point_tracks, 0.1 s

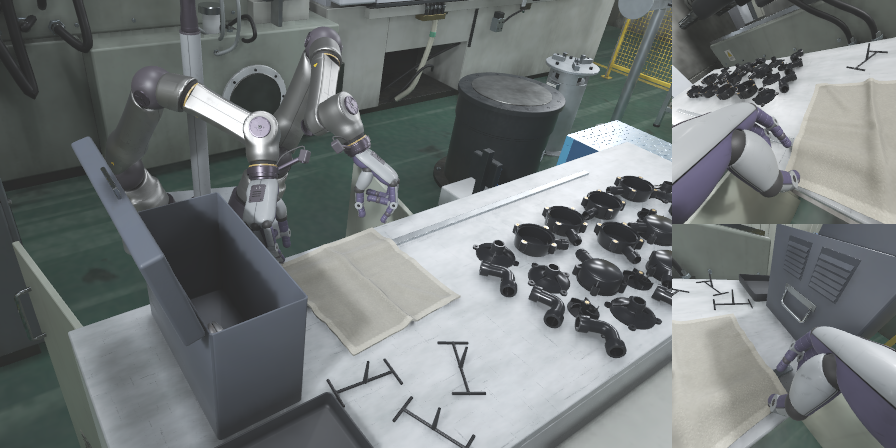R -115 53 1132, 26 82 50, -29 56 -77, 15, tips 17 25 137, 25 77 138, 6 36 98, -11 31 88. L 89 -24 1266, -14 92 37, -98 -19 11, 16, tips 17 -25 137, 25 -77 138, 5 -36 98, -11 -30 88. Camera 764, 8 -82 -57
0: (261.2, 200.0, 1.071)
1: (283.3, 243.3, 1.145)
2: (277.1, 253.4, 1.118)
3: (0.017, 0.025, 0.137)
4: (0.025, 0.077, 0.138)
5: (0.006, 0.036, 0.098)
6: (-0.011, 0.031, 0.088)
10: (381.7, 163.7, 1.222)
11: (365.6, 211.3, 1.268)
12: (380.4, 214.2, 1.264)
13: (0.017, -0.025, 0.137)
14: (0.025, -0.077, 0.138)
15: (0.005, -0.036, 0.098)
16: (-0.011, -0.030, 0.088)

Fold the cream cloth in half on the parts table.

0: (261.4, 200.4, 1.073)
1: (283.4, 243.7, 1.147)
2: (277.1, 253.8, 1.119)
3: (0.016, 0.024, 0.137)
5: (0.005, 0.036, 0.098)
10: (381.7, 164.5, 1.223)
11: (365.4, 212.1, 1.269)
12: (380.4, 215.0, 1.265)
13: (0.017, -0.024, 0.137)
15: (0.005, -0.036, 0.099)
